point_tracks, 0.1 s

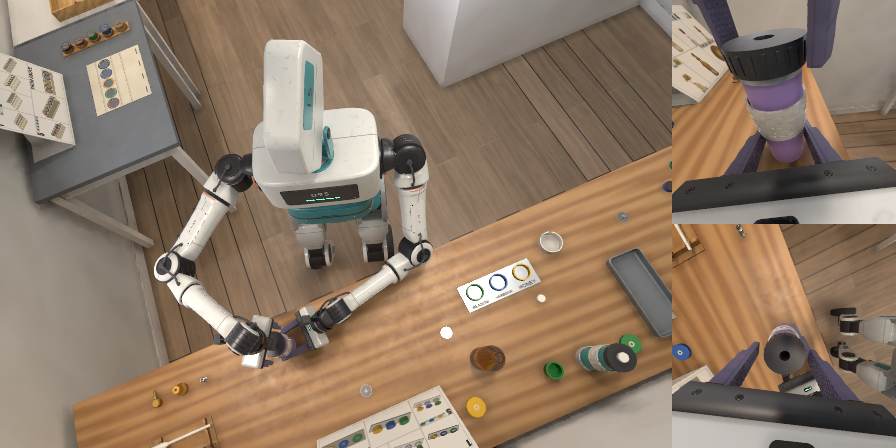R -188 357 1186, 12 33 93, 18 -93 31, 90. L -177 403 1311, -72 55 43, -43 -83 35, 63. Base. Camera 1389, -12 -33 -94
0: (259.5, 341.2, 1.074)
1: (267.2, 362.8, 1.169)
2: (275.7, 324.7, 1.203)
10: (306.2, 329.9, 1.260)
11: (276.3, 334.0, 1.326)
12: (286.1, 357.9, 1.297)
base: (0.000, 0.000, 0.000)

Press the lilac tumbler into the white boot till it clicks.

0: (258.6, 341.0, 1.066)
1: (266.5, 362.8, 1.161)
2: (275.0, 324.5, 1.195)
10: (306.3, 330.0, 1.261)
11: (277.0, 335.5, 1.325)
12: (285.6, 356.6, 1.299)
